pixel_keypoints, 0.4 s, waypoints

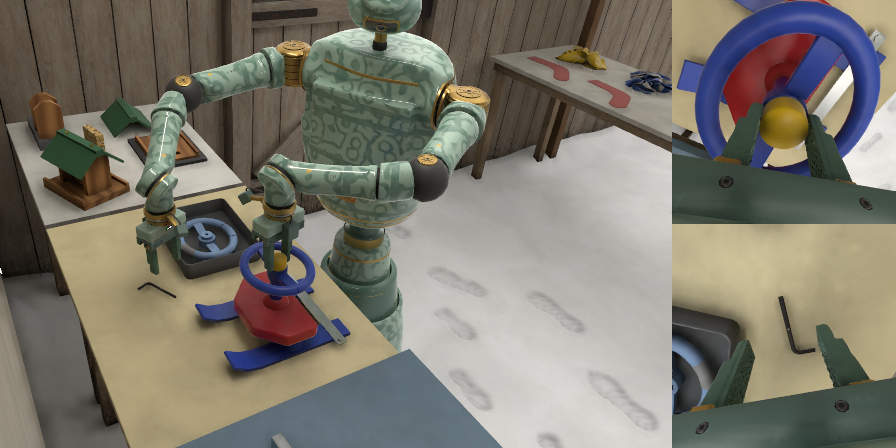R -402 89 1414, -7 83 55, -53 44 -73, 59. L -129 79 1313, -8 83 55, 65 -37 66, 40. Base. Camera 1788, 8 -83 -55

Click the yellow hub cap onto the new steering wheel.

R325491500 L443485500455540508426566492 B500500500
